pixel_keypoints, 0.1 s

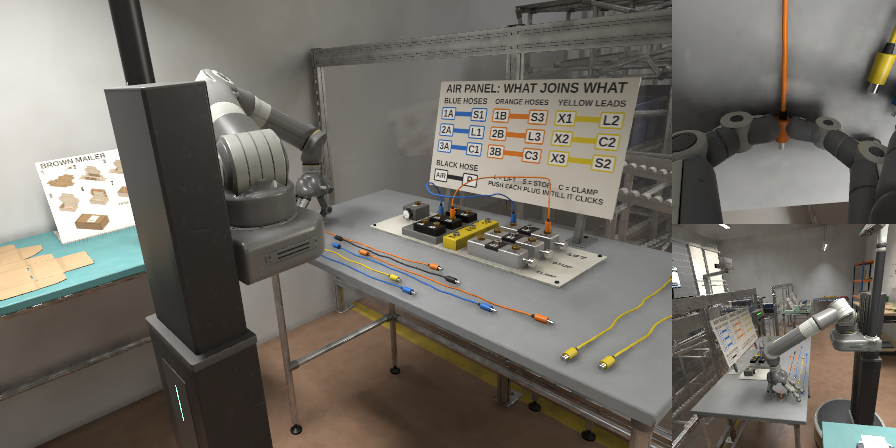R -81 8 1588, -1 97 25, -77 15 -62, 4, tips 0 -16 157, 30 115 165, 0 12 160, -30 97 175. Base. Camera 521, -8 -94 -32

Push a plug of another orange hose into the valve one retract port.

R474445498476498496472499500t500517490i500494505m500472481r500498501 B500500500
